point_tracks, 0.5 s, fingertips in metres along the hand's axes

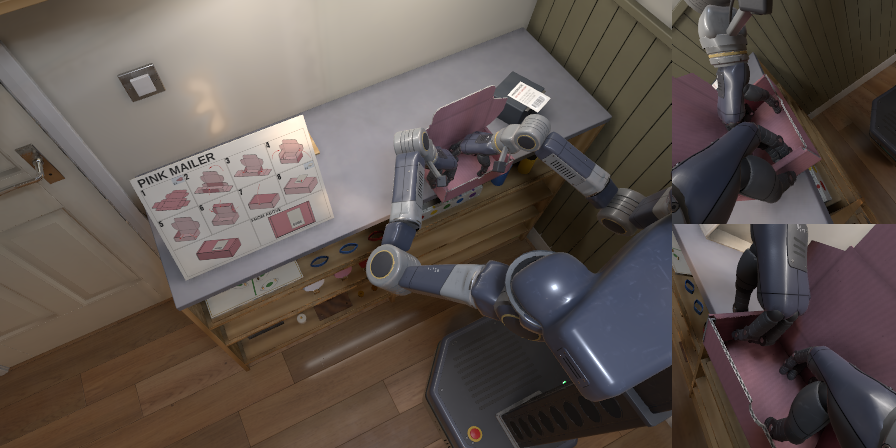R 370 -161 1324, 4 47 88, -84 -47 28, 62, tips 15 8 124, 24 85 125, 6 85 125, -10 41 65, -22 40 58. L 274 -112 1283, -4 50 86, -89 38 -26, 3, tips 17 -37 123, 27 -55 124, 8 -55 123, -10 -43 56, -22 -42 51. Base. Camera 1961, -4 -47 -88
0: (476.1, 139.2, 1.218)
1: (479.8, 172.1, 1.312)
2: (453.1, 159.5, 1.335)
3 thumb: (0.015, 0.008, 0.124)
4 index: (0.024, 0.085, 0.125)
5 middle: (0.006, 0.085, 0.125)
6 ring: (-0.010, 0.041, 0.065)
7 little: (-0.022, 0.040, 0.058)
10: (446.1, 154.4, 1.179)
11: (432.0, 183.6, 1.280)
12: (439.0, 180.6, 1.286)
13 thumb: (0.017, -0.037, 0.123)
14 index: (0.027, -0.055, 0.124)
15 middle: (0.008, -0.055, 0.123)
16 ring: (-0.010, -0.043, 0.056)
17 little: (-0.022, -0.042, 0.051)
base: (0.000, 0.000, 0.000)

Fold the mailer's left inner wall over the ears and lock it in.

0: (475.4, 142.7, 1.228)
1: (479.9, 175.2, 1.322)
2: (453.2, 162.8, 1.346)
4 index: (0.024, 0.086, 0.125)
5 middle: (0.006, 0.085, 0.126)
7 little: (-0.021, 0.040, 0.058)
10: (444.6, 160.2, 1.197)
11: (431.1, 188.6, 1.297)
12: (437.1, 186.1, 1.303)
13 thumb: (0.021, -0.072, 0.104)
14 index: (0.020, -0.038, 0.116)
15 middle: (0.005, -0.043, 0.116)
16 ring: (-0.010, -0.044, 0.055)
